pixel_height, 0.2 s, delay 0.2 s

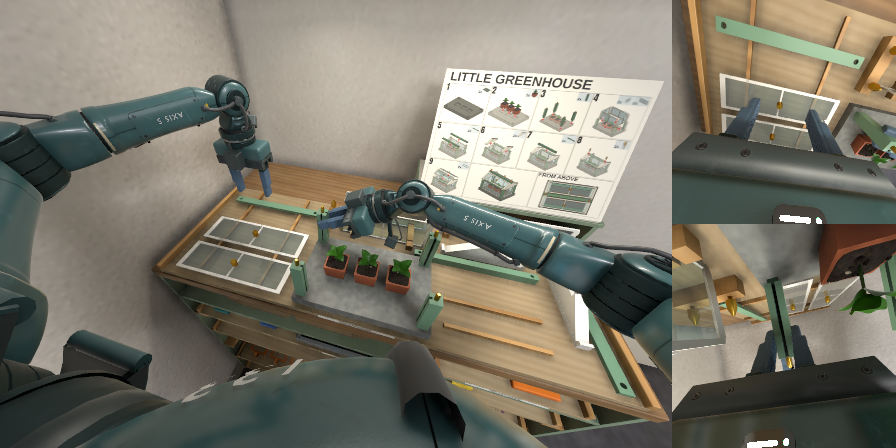R -23 376 400, -83 49 24, -28 0 -96, 21. L -203 343 479, 0 100 0, 96 0 -28, 64. Base. Camera 490, 0 70 72, 100 0 0

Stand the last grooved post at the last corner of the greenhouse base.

R325221106500500500479 L253187148 B500500500
